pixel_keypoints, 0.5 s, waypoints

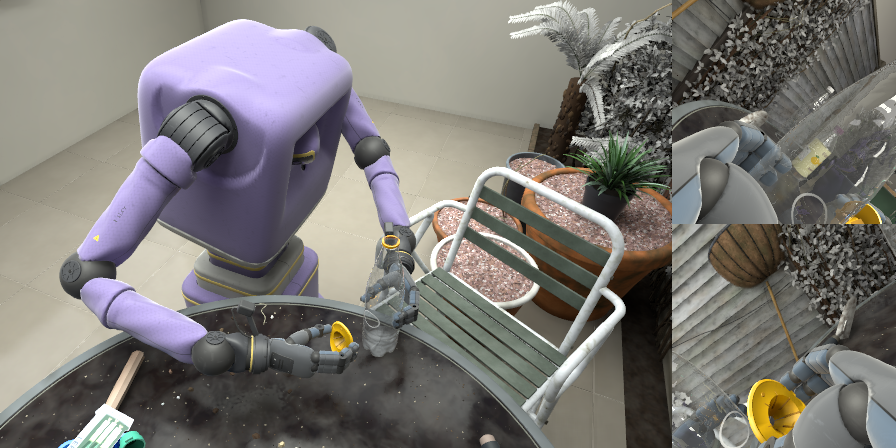R -8 199 837, 69 -25 68, 70 46 -54, 49, tips 16 23 107, 26 88 106, 7 88 106. L 88 157 894, -70 50 -52, -71 -44 54, 62, tips 17 -3 106, 26 -80 107, 7 -80 107. Camera 1515, 2 -78 -63

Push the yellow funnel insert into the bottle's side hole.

R465710553503638526525663537t501510498i500495501m500495501 L583571500532609496559637505t501474498i500521498m500511500
